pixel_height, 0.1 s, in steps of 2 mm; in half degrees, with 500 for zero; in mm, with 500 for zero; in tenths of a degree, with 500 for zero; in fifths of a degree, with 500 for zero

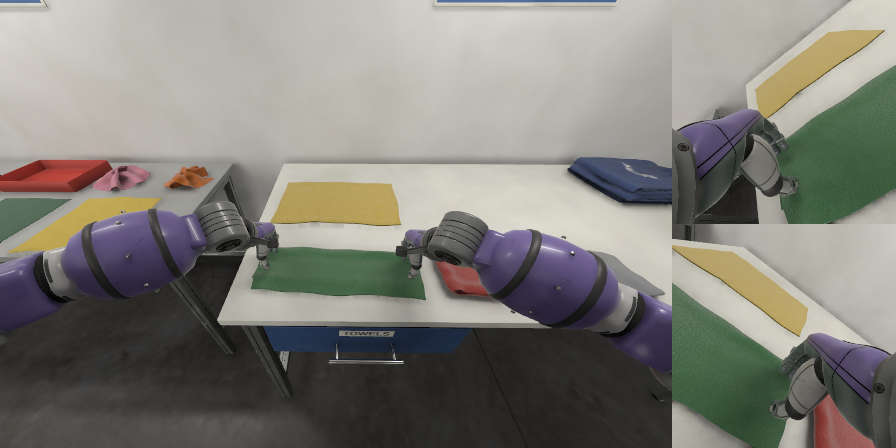R 183 440 364, 0 100 1, 5 -1 100, 42, tips 14 18 124, 21 75 126, 4 76 126, -13 76 122. L -172 442 392, 0 100 1, -6 1 -100, 42, tips 15 -18 124, 21 -75 125, 4 -76 125, -13 -76 122. Base. Head 0 40. Camera 1287, 0 65 76, 100 0 0

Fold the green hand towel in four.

R407267418500500500501t500501500i500499500m500500500r500499500 L270258417500500500501t500500500i500500500m500500500r500500500 B500500500
